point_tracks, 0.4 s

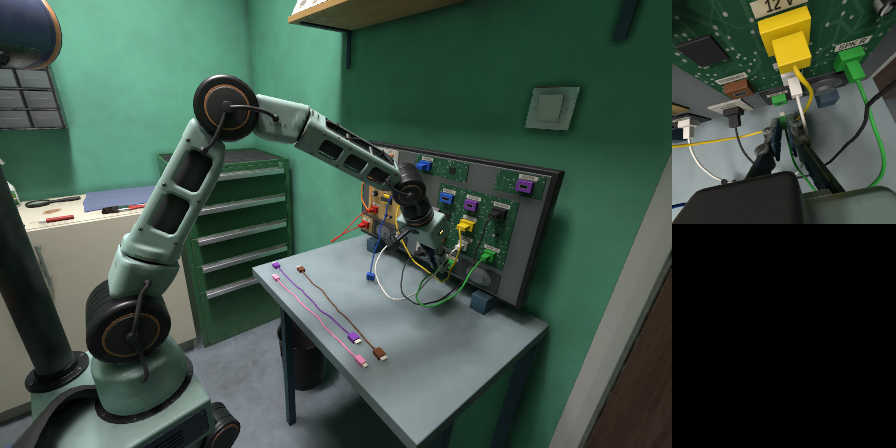R 263 101 791, 44 64 63, 60 31 -74, 12. Base. Camera 488, 2 -93 -37
0: (425.4, 233.2, 0.715)
1: (432.1, 259.7, 0.802)
2: (442.6, 264.7, 0.779)
base: (0.000, 0.000, 0.000)

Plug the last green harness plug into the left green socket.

0: (427.8, 232.3, 0.719)
1: (436.0, 260.0, 0.801)
2: (442.6, 263.2, 0.786)
